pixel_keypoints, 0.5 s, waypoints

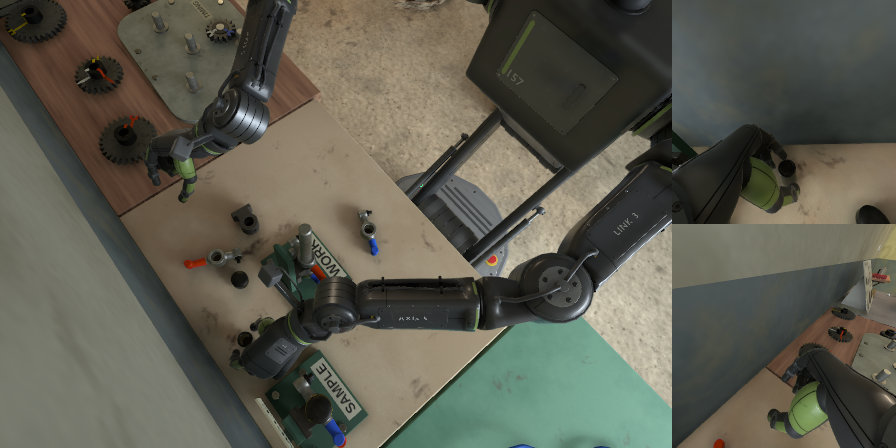R -294 -65 742, -31 71 63, -85 -51 15, 27, tips 15 18 124, 15 76 126, 6 43 74, -10 40 66, -21 39 59. L -157 205 735, -48 8 87, 52 -78 36, 23, tips 15 -20 124, 15 -73 125, 6 -43 74, -10 -40 66, -21 -39 60. Camera 796, 6 -37 -93

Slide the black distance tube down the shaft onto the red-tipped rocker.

R339358500t500499501i499499500m500500499r500500500l500500500 L433692505416661502405685507t499493500i499507500m500500499r500500500l500500500
